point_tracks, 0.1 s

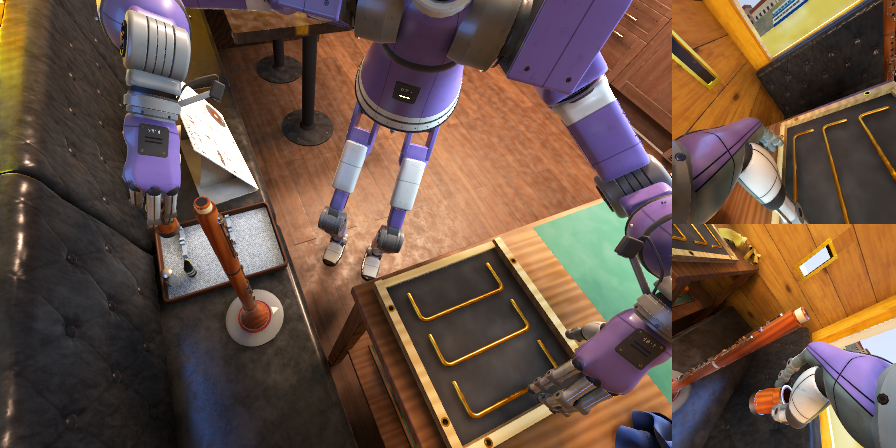R -273 -24 490, -44 60 67, 29 80 -53, 21, tips 15 28 124, 25 63 126, 7 64 125, -10 43 56. L 337 210 484, -8 51 86, 72 -57 41, 96, tips 15 12 123, 21 -106 124, 4 -106 125, -13 -107 122. Base. Camera 936, 9 -51 -86
0: (164.2, 148.6, 0.410)
1: (158.2, 197.7, 0.500)
2: (158.0, 218.1, 0.479)
3: (0.015, 0.028, 0.124)
4: (0.025, 0.063, 0.126)
5: (0.007, 0.064, 0.125)
6: (-0.010, 0.043, 0.056)
10: (624.1, 347.3, 0.381)
11: (571.6, 333.7, 0.508)
12: (538.6, 390.4, 0.460)
13: (0.015, 0.012, 0.123)
14: (0.021, -0.106, 0.124)
15: (0.004, -0.106, 0.125)
16: (-0.013, -0.107, 0.122)
base: (0.000, 0.000, 0.000)

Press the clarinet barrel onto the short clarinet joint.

0: (146.6, 118.8, 0.361)
1: (143.1, 186.0, 0.446)
2: (142.1, 199.2, 0.431)
3: (0.018, 0.053, 0.116)
4: (0.022, 0.050, 0.121)
5: (0.006, 0.053, 0.121)
6: (-0.010, 0.042, 0.056)
10: (624.2, 347.3, 0.381)
11: (571.7, 333.7, 0.508)
12: (538.7, 390.4, 0.460)
